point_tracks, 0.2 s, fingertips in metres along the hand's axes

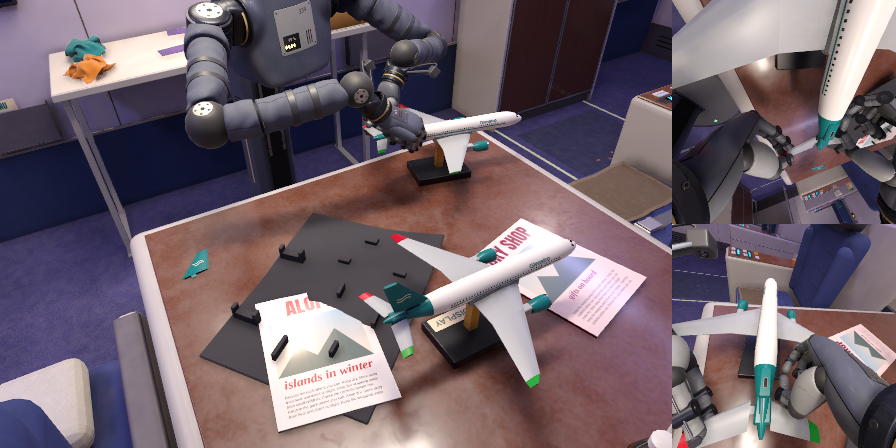R 167 -188 1186, 10 52 85, 99 3 -14, 0, tips 17 38 106, 19 56 108, 6 43 74, -10 40 66, -21 39 60. L 86 -243 1240, -61 59 -53, -15 -74 -66, 0, tips 15 -39 124, 23 -53 125, 7 -52 124, -10 -42 56, -22 -41 51. Base. Camera 1444, -7 -78 -62
0: (405.4, 109.0, 1.084)
1: (400.2, 144.7, 1.188)
2: (408.6, 144.8, 1.185)
3 thumb: (0.017, 0.038, 0.106)
4 index: (0.019, 0.056, 0.108)
5 middle: (0.006, 0.043, 0.074)
6 ring: (-0.010, 0.040, 0.066)
7 little: (-0.021, 0.039, 0.060)
10: (395.5, 104.2, 1.304)
11: (368.8, 122.8, 1.234)
12: (369.6, 129.7, 1.247)
13 thumb: (0.015, -0.039, 0.124)
14 index: (0.023, -0.053, 0.125)
15 middle: (0.007, -0.052, 0.124)
16 ring: (-0.010, -0.042, 0.056)
17 little: (-0.022, -0.041, 0.051)
base: (0.000, 0.000, 0.000)

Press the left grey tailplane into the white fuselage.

0: (405.8, 108.7, 1.088)
1: (400.6, 144.2, 1.191)
2: (409.0, 144.3, 1.189)
5 middle: (0.006, 0.043, 0.075)
10: (396.0, 104.9, 1.300)
11: (369.3, 123.6, 1.231)
12: (370.1, 130.5, 1.244)
13 thumb: (0.016, -0.056, 0.117)
14 index: (0.022, -0.044, 0.122)
15 middle: (0.005, -0.045, 0.120)
17 little: (-0.021, -0.041, 0.052)
